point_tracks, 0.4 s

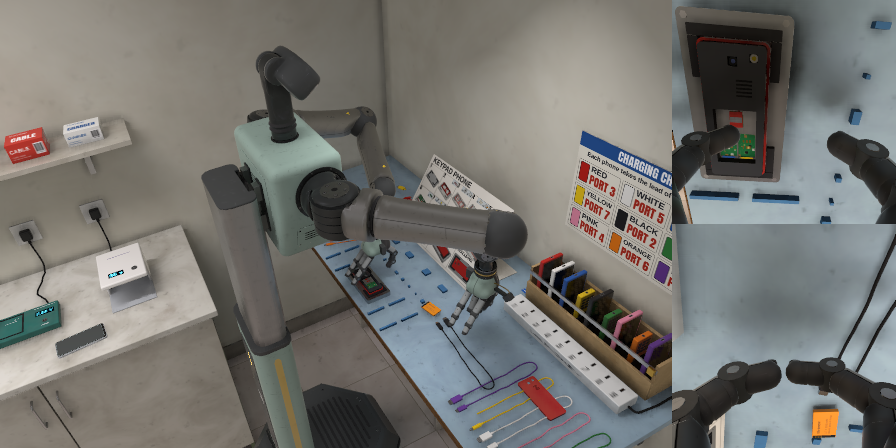R 416 249 1532, 10 80 59, -76 44 -47, 2, tips 0 -11 129, 23 103 129, 0 9 130, -23 103 129. L 137 148 1755, 10 79 60, 90 -33 29, 63, tips 0 41 139, 23 -99 132, 0 -40 141, -23 -100 132. Base. Camera 2066, -10 -80 -59
0: (483.4, 278.9, 1.461)
1: (483.0, 307.8, 1.537)
2: (478.0, 311.9, 1.526)
3: (0.000, -0.011, 0.129)
4: (0.023, 0.103, 0.129)
5: (0.000, 0.009, 0.130)
6: (-0.023, 0.103, 0.129)
10: (374.7, 239.9, 1.683)
11: (387.8, 263.8, 1.767)
12: (365.7, 272.8, 1.743)
13: (0.000, 0.041, 0.139)
14: (0.023, -0.099, 0.132)
15: (0.000, -0.040, 0.141)
16: (-0.023, -0.100, 0.132)
base: (0.000, 0.000, 0.000)

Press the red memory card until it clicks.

0: (483.3, 278.9, 1.461)
1: (483.0, 307.7, 1.537)
2: (477.9, 311.9, 1.526)
10: (374.8, 243.3, 1.690)
11: (388.2, 266.8, 1.774)
12: (365.8, 276.0, 1.751)
13: (0.000, 0.042, 0.139)
14: (0.023, -0.102, 0.131)
15: (0.000, -0.039, 0.141)
16: (-0.023, -0.102, 0.129)
